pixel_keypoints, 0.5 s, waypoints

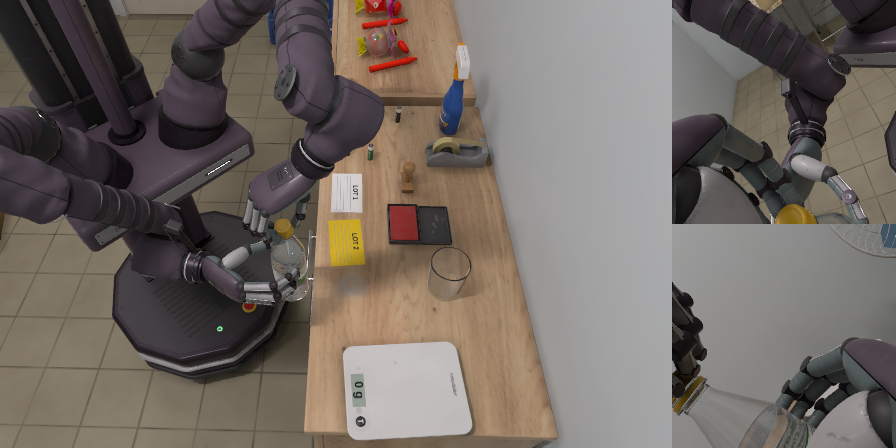R -93 62 859, 92 -32 24, 40 73 -55, 54, tips 15 7 140, 21 76 140, 4 77 141, -13 77 136, -28 74 120. L -89 0 786, 1 61 79, 97 -20 14, 23, tips 15 -23 139, 20 -61 140, 3 -61 140, -12 -55 136, -27 -58 121. Camera 884, -1 -60 -80

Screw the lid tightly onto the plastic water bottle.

R386583499443530495454567504t501529495i500483496m500490498r501495499l500500500 L439425501455500495440496508t501473491i499517493m501510495r500500500
